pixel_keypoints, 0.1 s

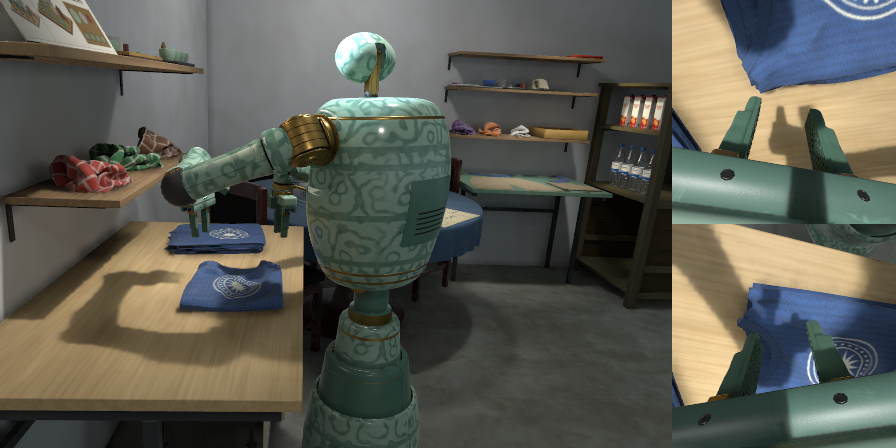R -172 22 1590, -9 96 26, 48 27 -84, 43. L -412 20 1553, -1 96 29, -35 27 -90, 43. Base. Camera 1397, 5 -96 -26

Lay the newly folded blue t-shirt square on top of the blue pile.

R448458504438509505450519505 L362456504356518504372508506 B500500500
